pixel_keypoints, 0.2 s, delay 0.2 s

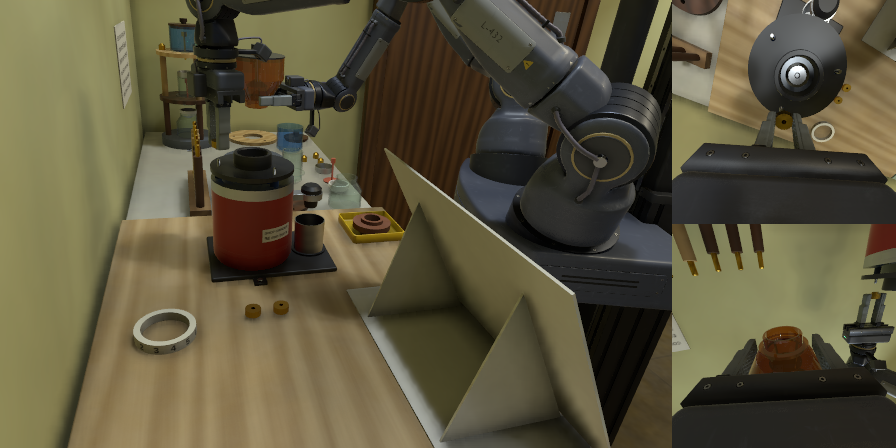R -180 -286 1071, -85 17 -50, 53 40 -75, 79. L -202 -145 820, -7 90 42, 59 38 -71, 23. Base. Camera 470, 7 -90 -42

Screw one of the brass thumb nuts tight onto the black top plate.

R467307499413304497428315502 L381274509387385512378376507 B500500500
